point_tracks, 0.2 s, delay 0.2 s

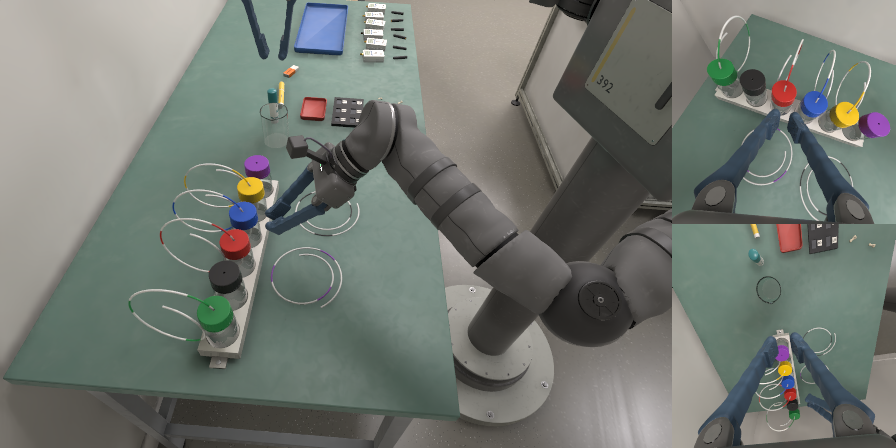R -126 -349 801, -3 64 77, 100 7 -2, 20. L -105 -7 700, -71 51 49, -12 -77 62, 13. Camera 1490, 3 -64 -77
0: (266.2, -16.5, 0.708)
1: (262.6, 48.6, 0.801)
2: (282.4, 49.8, 0.800)
10: (322.7, 181.0, 0.642)
11: (275.0, 212.0, 0.711)
12: (275.6, 226.5, 0.690)

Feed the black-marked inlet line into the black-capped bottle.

0: (266.2, -16.5, 0.708)
1: (262.4, 48.5, 0.801)
2: (282.5, 49.8, 0.800)
10: (336.8, 162.6, 0.676)
11: (302.3, 205.9, 0.751)
12: (308.2, 218.5, 0.731)
